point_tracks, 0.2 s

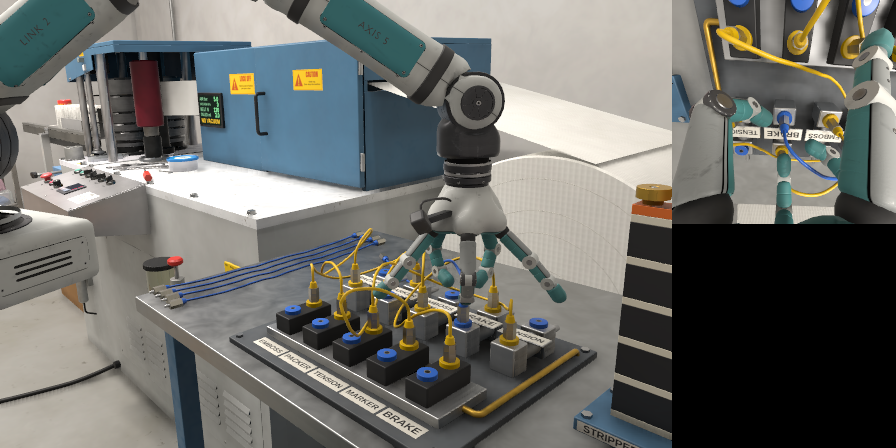R 172 92 766, 3 97 26, 16 -26 95, 52, tips 0 -34 135, 109 -36 132, 20 27 135, -20 27 135, -113 -37 129. Base. Camera 1189, -3 -97 -26
0: (465.4, 204.3, 0.735)
1: (464.5, 301.6, 0.732)
2: (461.7, 281.8, 0.800)
3: (0.000, -0.034, 0.135)
4: (0.109, -0.036, 0.132)
5: (0.020, 0.027, 0.135)
6: (-0.020, 0.027, 0.135)
7: (-0.113, -0.037, 0.129)
base: (0.000, 0.000, 0.000)

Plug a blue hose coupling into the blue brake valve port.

0: (465.7, 195.8, 0.732)
1: (464.7, 293.6, 0.729)
2: (461.8, 274.2, 0.797)
4: (0.113, -0.037, 0.129)
5: (0.020, 0.028, 0.136)
7: (-0.112, -0.036, 0.129)
